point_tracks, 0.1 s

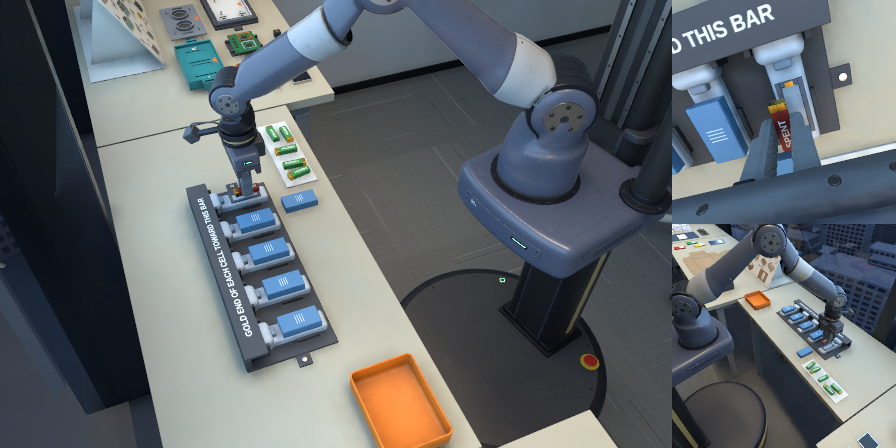R -180 -76 1271, 0 69 73, -37 -67 64, 15. Base. Camera 933, 0 -69 -73
0: (237.6, 137.7, 1.184)
1: (247.0, 190.6, 1.260)
2: (242.1, 179.4, 1.282)
base: (0.000, 0.000, 0.000)

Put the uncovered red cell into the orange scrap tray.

0: (250.2, 149.7, 1.148)
1: (258.8, 202.6, 1.225)
2: (254.2, 192.5, 1.244)
